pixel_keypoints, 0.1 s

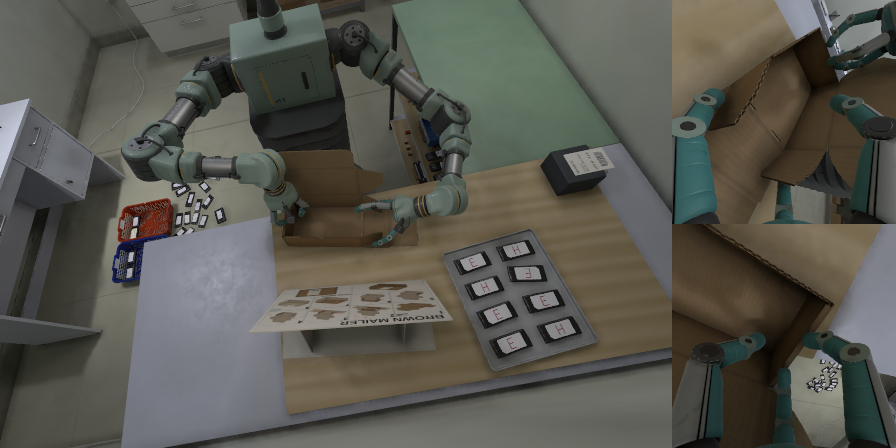R -141 -34 968, 12 42 90, -99 -2 14, 50, tips 0 -33 146, 28 16 147, -28 17 147. L 106 -18 964, -81 18 56, -58 -37 -72, 132, tips 0 65 147, 68 -40 146, -68 -39 147. Base. Camera 1785, -13 -42 -90

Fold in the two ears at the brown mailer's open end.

R443457513466485510441485512i500501501m500500501 L570477498521477507546503497t500497500i499500500m500500500 B500500500
